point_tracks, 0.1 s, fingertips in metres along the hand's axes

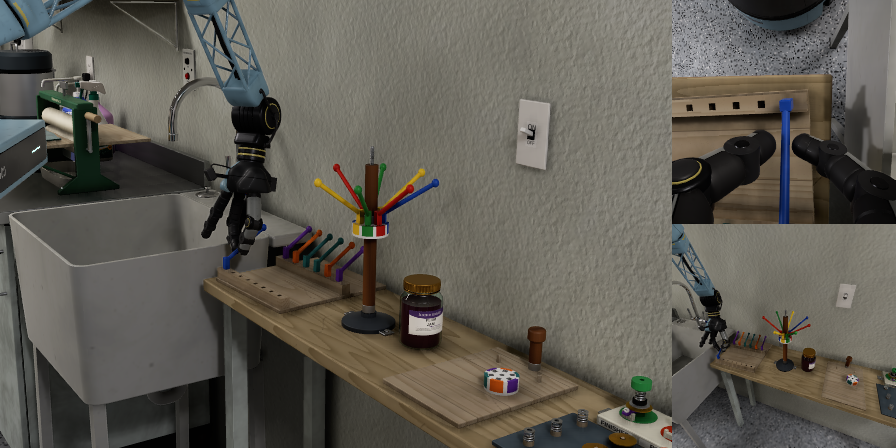R -205 42 1933, -12 99 -2, -50 -4 87, 13, tips 0 -19 176, 30 125 157, 0 17 178, -30 122 159. Camera 612, 1 -97 -25
0: (246.4, 187.0, 1.935)
1: (242.5, 243.0, 1.918)
2: (236.3, 242.1, 1.947)
3 thumb: (0.000, -0.019, 0.176)
4 index: (0.030, 0.125, 0.157)
5 middle: (0.000, 0.017, 0.178)
6 ring: (-0.030, 0.122, 0.159)

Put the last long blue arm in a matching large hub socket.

0: (246.4, 187.3, 1.936)
1: (242.4, 243.3, 1.920)
2: (236.6, 242.4, 1.946)
3 thumb: (0.000, -0.016, 0.176)
5 middle: (0.000, 0.015, 0.178)
6 ring: (-0.030, 0.124, 0.157)
